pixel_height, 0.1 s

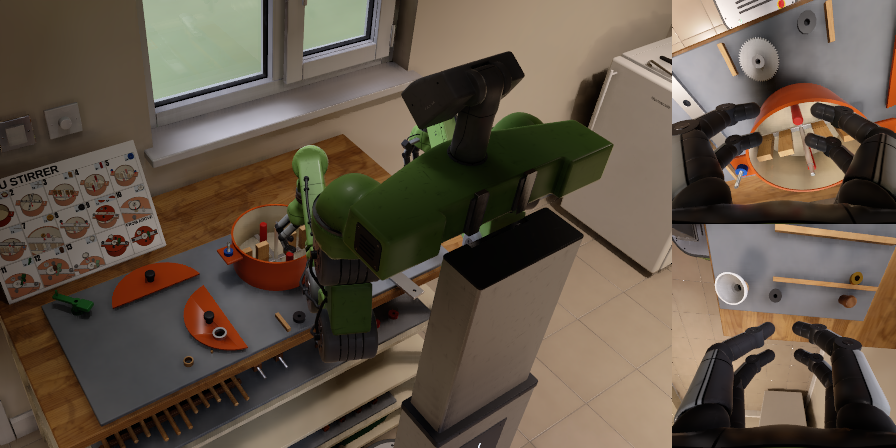R 313 1164 1579, 0 100 0, -66 0 75, 18, tips 18 -17 147, 18 17 146, -18 20 147, -18 -19 147. L 4 1211 1312, -1 100 0, -96 -1 -27, 50, tips 18 34 134, 18 -32 131, -18 -32 130, -18 32 131. Base. Camera 1367, 4 65 76, 100 -7 0

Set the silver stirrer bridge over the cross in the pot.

R419171203500500500499i500500500m500500500r500500500 L325247142501469498495t500497500i500503499m500503499r500497499 B500500500
